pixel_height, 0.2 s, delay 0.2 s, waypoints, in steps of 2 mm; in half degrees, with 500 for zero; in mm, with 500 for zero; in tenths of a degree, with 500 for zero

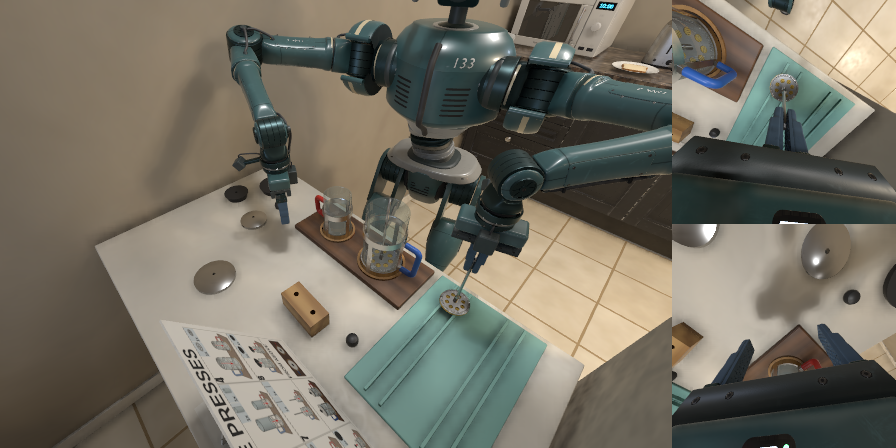R -140 513 612, 0 100 0, -23 0 97, 90. L 266 468 381, 0 100 -1, 89 0 -46, 5. Base. Camera 1424, 0 68 73, 100 0 0

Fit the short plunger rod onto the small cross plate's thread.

R282206455501500501500 L471265476500584500511 B500500500
